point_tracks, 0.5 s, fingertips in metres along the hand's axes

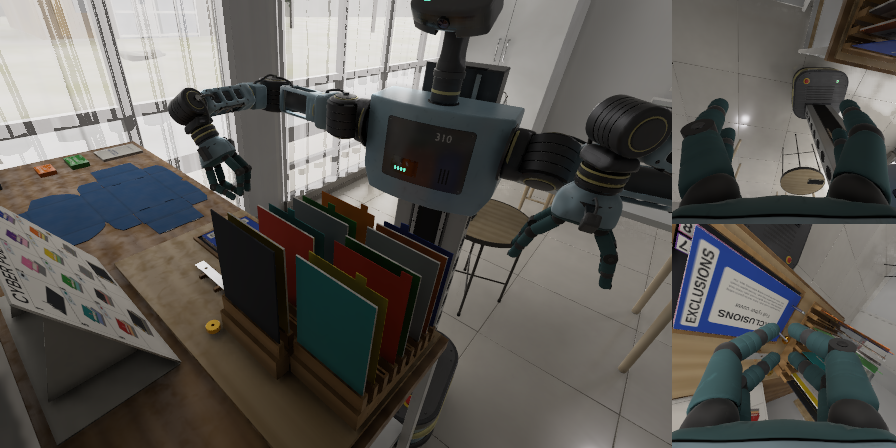R -237 -82 851, 48 85 21, 85 -39 -35, 8, tips 19 -12 131, 19 12 131, -19 12 131, -19 -12 131. L 365 58 570, -5 84 55, -85 -32 42, 112, tips 19 66 131, 19 -66 131, -19 -66 131, -19 66 131. Base. Camera 576, 5 -84 -55
0: (210.9, 145.3, 0.827)
1: (233.7, 191.8, 0.856)
2: (242.2, 187.0, 0.847)
3 thumb: (0.019, -0.012, 0.131)
4 index: (0.019, 0.012, 0.131)
5 middle: (-0.019, 0.012, 0.131)
6 ring: (-0.019, -0.012, 0.131)
10: (590.8, 193.5, 0.505)
11: (515.2, 244.1, 0.598)
12: (605.2, 273.5, 0.543)
13 thumb: (0.019, 0.066, 0.131)
14 index: (0.019, -0.066, 0.131)
15 middle: (-0.019, -0.066, 0.131)
16 ring: (-0.019, 0.066, 0.131)
base: (0.000, 0.000, 0.000)

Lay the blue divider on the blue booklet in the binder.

0: (254.9, 115.1, 0.728)
1: (268.0, 170.9, 0.775)
2: (279.7, 167.0, 0.779)
10: (591.1, 193.6, 0.505)
11: (515.3, 244.1, 0.598)
12: (605.3, 273.6, 0.543)
